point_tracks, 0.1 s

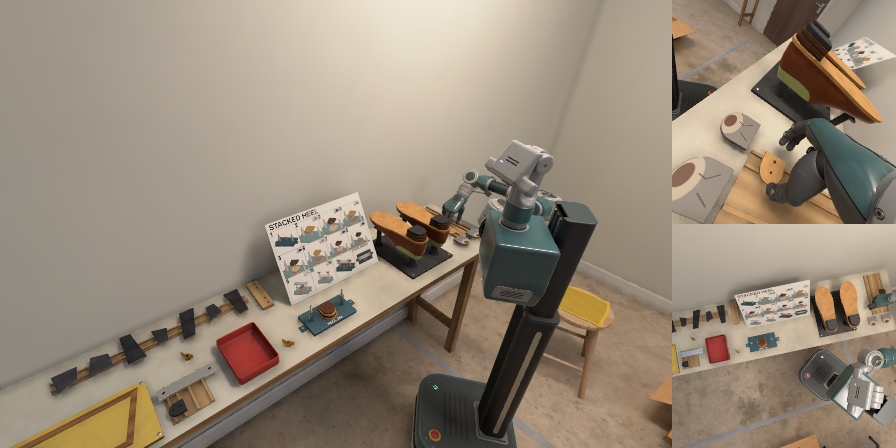R 535 1 1676, -1 85 53, -81 30 -50, 58, tips 15 10 124, 24 83 125, 6 83 125, -10 40 66, -22 39 60. Base. Camera 937, 1 -85 -53
0: (456.2, 200.2, 1.613)
1: (456.9, 220.7, 1.696)
2: (445.9, 225.9, 1.657)
3: (0.015, 0.010, 0.124)
4: (0.024, 0.083, 0.125)
5: (0.006, 0.083, 0.125)
6: (-0.010, 0.040, 0.066)
7: (-0.022, 0.039, 0.060)
base: (0.000, 0.000, 0.000)

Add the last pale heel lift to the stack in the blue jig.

0: (455.3, 204.0, 1.626)
1: (455.8, 224.1, 1.709)
2: (445.3, 229.6, 1.668)
3: (0.015, 0.009, 0.124)
4: (0.024, 0.084, 0.125)
7: (-0.021, 0.039, 0.060)
